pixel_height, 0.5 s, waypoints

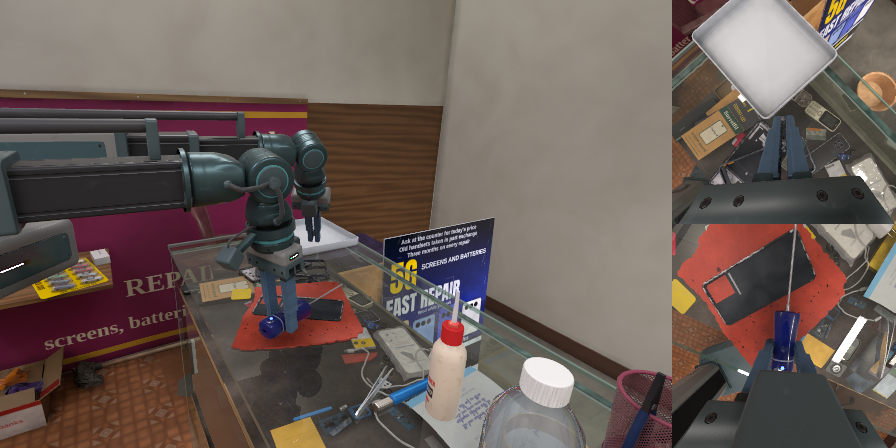R -75 337 530, 7 99 11, 79 1 -61, 30. L -42 317 863, 4 91 42, 100 0 -10, 5. Camera 378, 1 31 95, 100 -3 0

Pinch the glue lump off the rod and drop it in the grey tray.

R278315041499540501493 L314220073512500499501
